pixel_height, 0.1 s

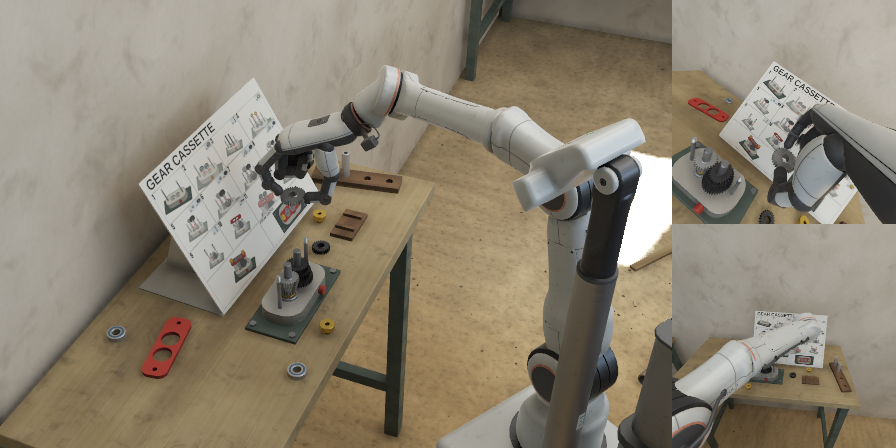R -91 1085 1461, -22 97 -10, -96 -20 20, 24, tips 24 36 154, 25 97 158, 9 64 89, -15 61 80, -31 59 73. Base. Camera 1246, 0 62 79, 100 1 0

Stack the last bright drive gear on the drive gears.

R289218154499490501485t501516496i503481491m500500500r500500500l500500501 B500500500
